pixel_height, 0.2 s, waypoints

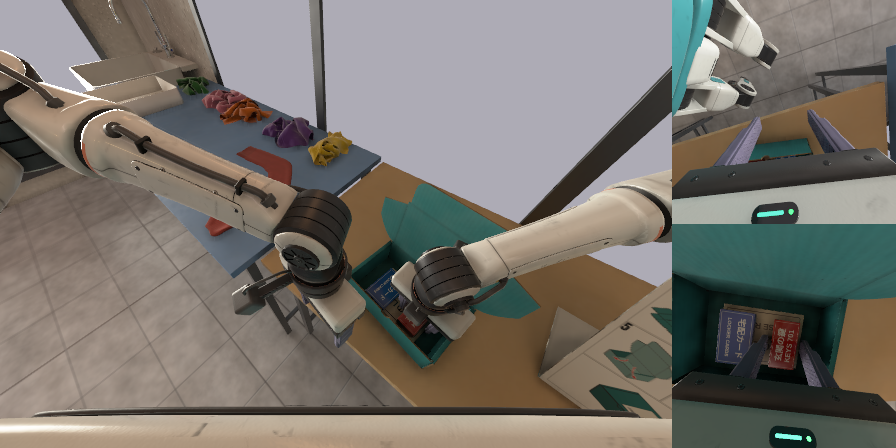R 181 514 166, 16 98 13, 64 0 -77, 59. L -22 427 134, 0 100 0, -64 0 77, 86. Base. Head 0 50. Camera 543, 0 77 64, 100 0 0

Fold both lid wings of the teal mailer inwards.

R421308065500500500500 L323316117500500500500 B500500500 E501500
